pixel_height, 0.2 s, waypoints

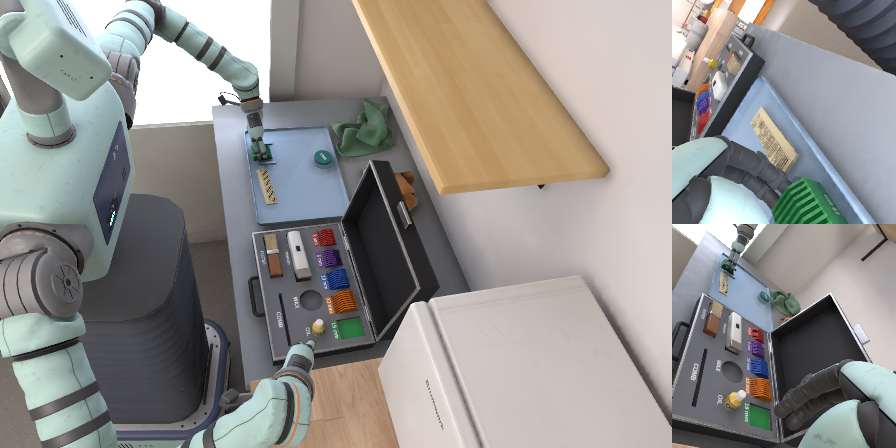R 30 819 303, 3 99 10, 32 -11 94, 50, tips 13 8 105, 18 70 106, 3 71 105. L -100 1032 1039, 18 98 5, -28 0 96, 42, tips 13 -11 104, 18 -65 106, 3 -66 105. Base. Camera 1061, 9 79 60, 99 -12 0

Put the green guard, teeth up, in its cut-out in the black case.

R295372242500500500499t499500500i500499500m500500500 L259147032500500500485t501489499i499508499m500502500 B500500500
